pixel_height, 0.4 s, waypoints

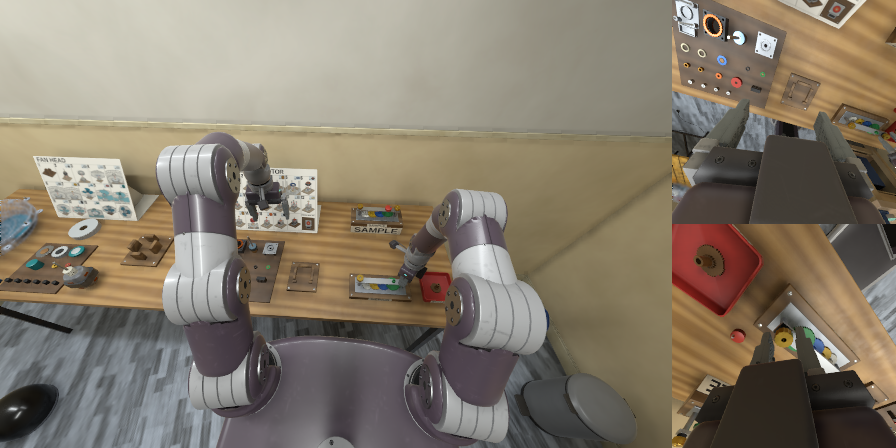R 257 768 378, 1 100 1, -63 1 -78, 33. L -216 556 504, 0 100 0, 100 0 9, 94. Base. Camera 861, 0 77 64, 100 0 0

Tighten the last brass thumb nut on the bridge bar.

R404278092500390499500 L271214306 B500500500
